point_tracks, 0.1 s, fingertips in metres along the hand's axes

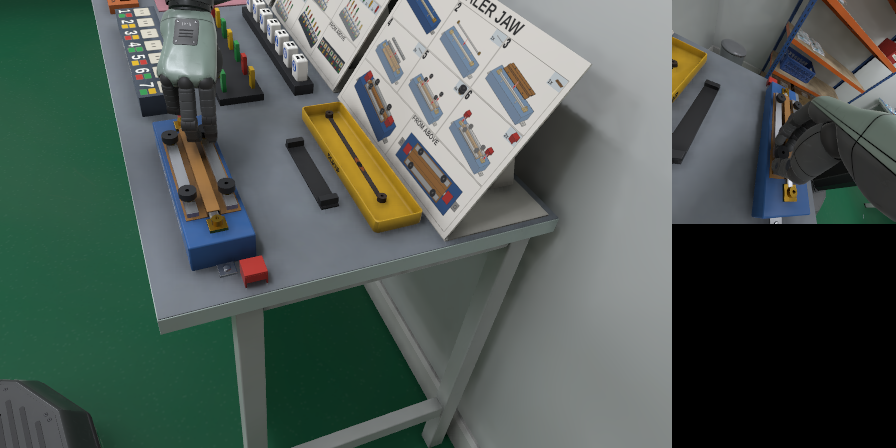R -202 -155 859, -6 73 68, 1 68 -74, 22, tips 19 36 148, 31 78 150, 8 78 149, -13 52 68. Base. Camera 1361, 7 -73 -68
0: (197.0, 50.6, 0.777)
1: (207.3, 116.2, 0.874)
2: (202.8, 131.1, 0.843)
3 thumb: (0.019, 0.036, 0.148)
4 index: (0.031, 0.078, 0.150)
5 middle: (0.008, 0.078, 0.149)
6 ring: (-0.013, 0.052, 0.068)
base: (0.000, 0.000, 0.000)

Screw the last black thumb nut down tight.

0: (197.6, 50.9, 0.777)
1: (206.4, 116.0, 0.875)
2: (203.6, 131.3, 0.843)
